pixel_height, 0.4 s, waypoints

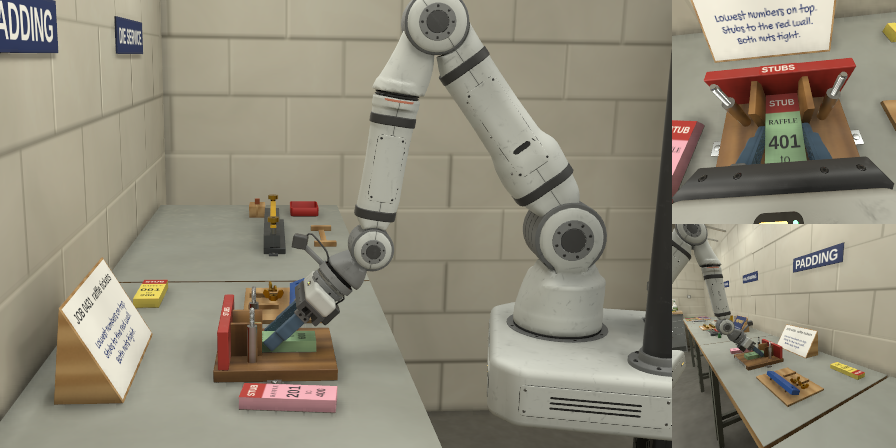R -99 461 1285, -72 69 -5, -7 0 100, 50. Base. Camera 502, 0 20 98, 100 -1 0

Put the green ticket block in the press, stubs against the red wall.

R271335041500500500512 B500500500
